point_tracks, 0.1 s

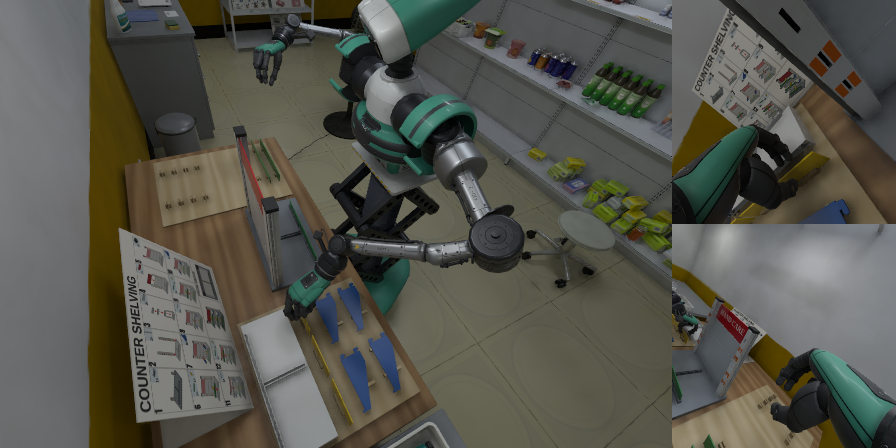R -231 -486 1048, -20 93 30, -44 19 -88, 24, tips 15 28 124, 23 66 125, 6 66 125, -10 40 66, -21 39 60. L -90 233 825, -5 84 55, 87 -23 43, 24, tips 15 -27 124, 24 -66 126, 6 -66 125, -10 -40 66, -22 -39 60. Base. Camera 1582, 9 -66 -75
0: (271.8, 40.0, 1.011)
1: (270.7, 80.7, 1.067)
2: (262.6, 77.9, 1.028)
3: (0.015, 0.028, 0.124)
4: (0.023, 0.066, 0.125)
5: (0.006, 0.066, 0.125)
6: (-0.010, 0.040, 0.066)
7: (-0.021, 0.039, 0.060)
10: (300.8, 276.9, 0.759)
11: (308.8, 307.4, 0.835)
12: (293.6, 313.2, 0.816)
13: (0.015, -0.027, 0.124)
14: (0.024, -0.066, 0.126)
15: (0.006, -0.066, 0.125)
16: (-0.010, -0.040, 0.066)
17: (-0.022, -0.039, 0.060)
base: (0.000, 0.000, 0.000)

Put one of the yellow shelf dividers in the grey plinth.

0: (271.8, 39.9, 1.012)
1: (270.8, 80.7, 1.067)
2: (262.6, 77.9, 1.029)
7: (-0.021, 0.039, 0.059)
10: (300.7, 280.0, 0.771)
11: (308.6, 309.8, 0.846)
12: (293.7, 315.6, 0.827)
16: (-0.010, -0.040, 0.065)
17: (-0.021, -0.039, 0.060)
